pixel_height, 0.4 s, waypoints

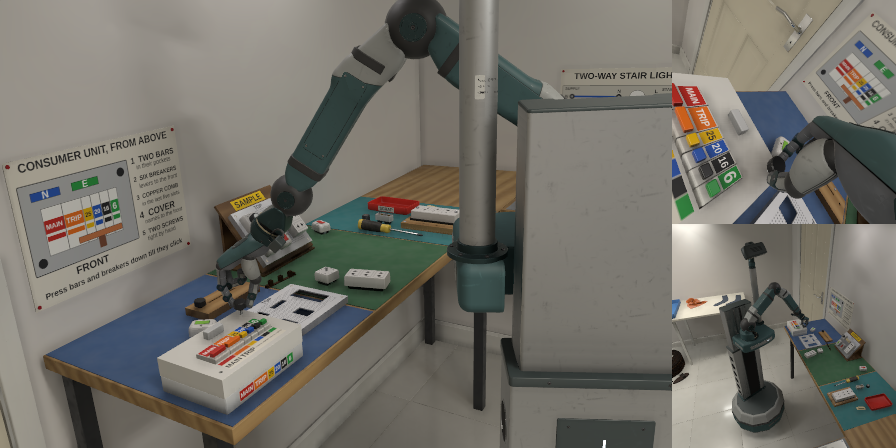R -212 494 1088, 0 100 2, -98 -1 19, 8, tips 16 32 124, 16 65 125, 7 45 62. Base. Camera 586, -2 31 95, 100 6 0

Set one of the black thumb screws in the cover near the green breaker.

R240301090500501499492t502518494i503481494m500500500 B500500500
